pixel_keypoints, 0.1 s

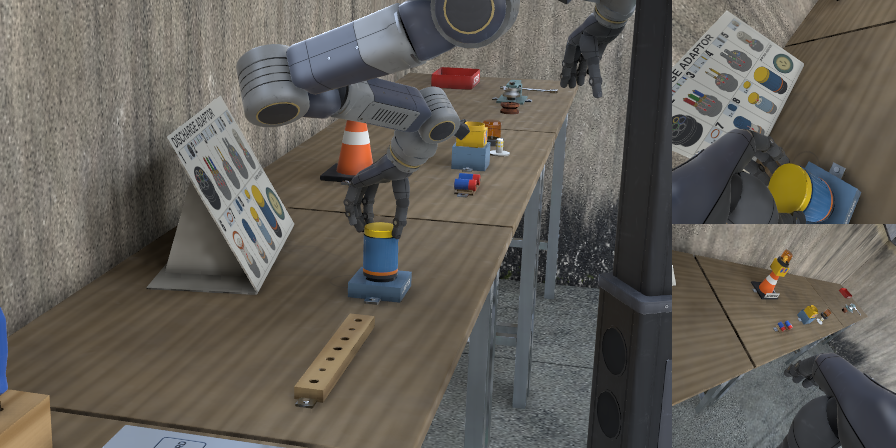R 436 -244 1985, -2 96 27, -25 -27 93, 96, tips 15 -12 123, 21 106 124, 4 106 125, -13 107 122, -28 104 102. L 78 4 1879, -2 96 27, 70 21 -68, 51, tips 15 -15 124, 22 -81 125, 4 -80 125, -13 -72 122, -27 -74 109. Base. Camera 1494, 1 -96 -27

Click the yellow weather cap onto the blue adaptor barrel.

R748191500 L547395500561506499529492501t500501500i500499500m500499500r500497500l500497500 B500500500
